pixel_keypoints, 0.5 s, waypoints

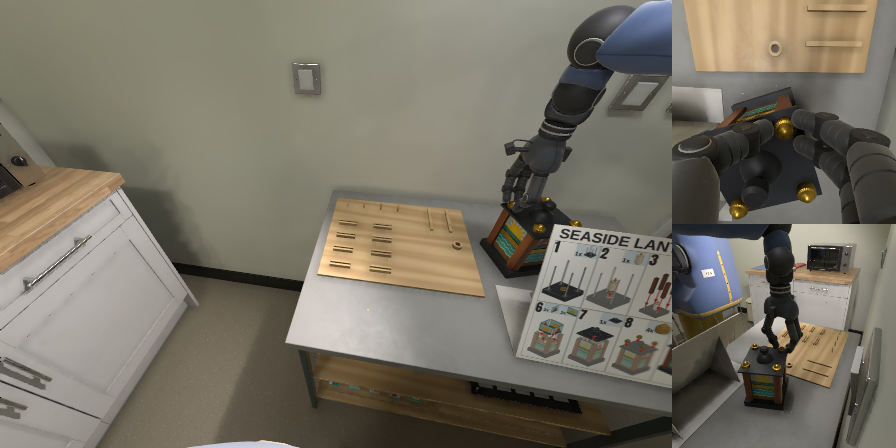R 474 -62 691, 1 74 68, 22 -66 72, 19, tips 0 -23 176, 15 17 176, -15 22 177. Base. Camera 611, 0 -74 -68

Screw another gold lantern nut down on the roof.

R708384464687458462679442473t500498501i500505502m500500501
